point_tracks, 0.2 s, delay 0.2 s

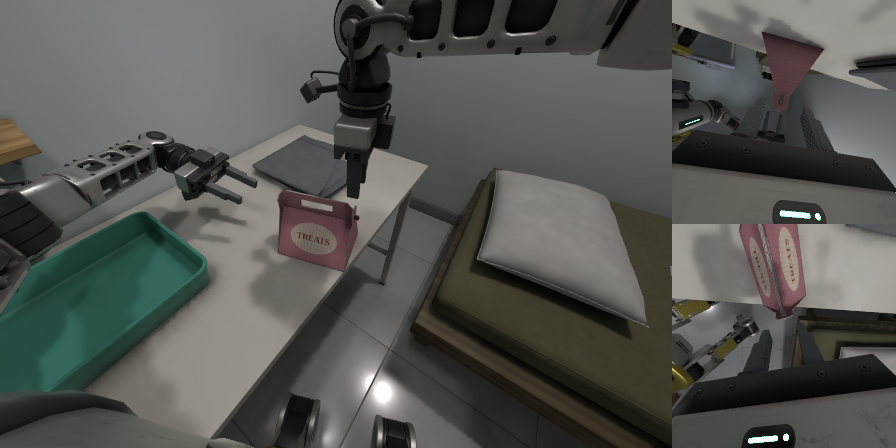R 36 -71 398, 0 70 72, 32 -68 66, 35. L -203 -75 508, 90 43 1, 31 -68 66, 50. Base. Head 11 46. Camera 430, 0 -70 -72
0: (361.6, 109.6, 0.312)
1: (351.6, 191.7, 0.380)
2: (359.7, 173.7, 0.416)
10: (193.8, 165.7, 0.506)
11: (251.9, 180.3, 0.531)
12: (233.6, 198.7, 0.485)
base: (0.000, 0.000, 0.000)
head: (0.199, 0.799)

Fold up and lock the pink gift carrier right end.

done
